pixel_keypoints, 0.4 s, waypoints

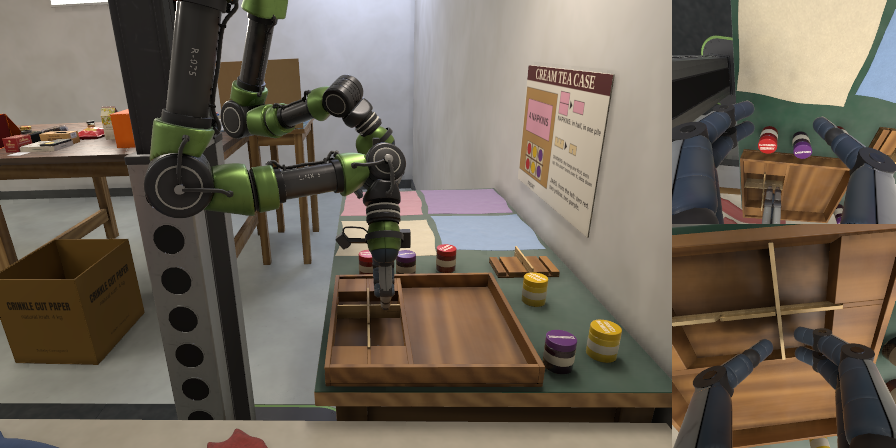R 91 133 861, 6 91 42, 5 -42 91, 22, tips 0 -20 146, 12 19 146, -12 19 146. L 96 -81 1117, 4 93 35, 100 -3 -4, 61, tips 0 40 145, 12 -39 146, -12 -39 146. Base. Camera 487, -5 -93 -35

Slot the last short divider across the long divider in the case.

R570488519571581521565566515t500500500i500500500m500500500 L538375500556448500520449500t500500500i500500500m500500500 B500500500
